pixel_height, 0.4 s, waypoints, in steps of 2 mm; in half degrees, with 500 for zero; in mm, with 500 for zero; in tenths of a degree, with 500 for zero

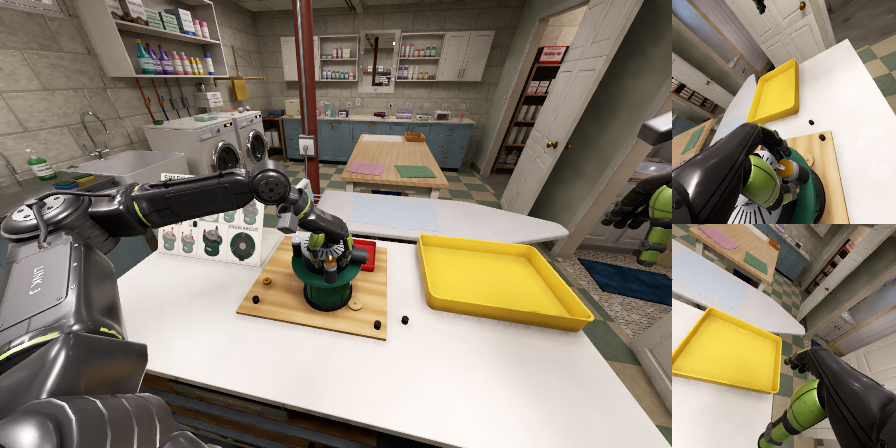R 470 215 290, 0 100 -1, 50 1 87, 96, tips 15 -12 123, 21 106 124, 4 106 125, -13 107 122, -28 104 102. L -12 349 380, -1 100 0, -97 -1 -26, 35, tips 15 -21 124, 24 -70 125, 6 -71 125, -10 -40 62, -21 -39 57. Base. Camera 1424, 0 55 84, 100 0 0

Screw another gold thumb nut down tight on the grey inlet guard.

R629237604 L330260538500417501498t500499500i500500500m500500500r500500503l500500502 B500500500
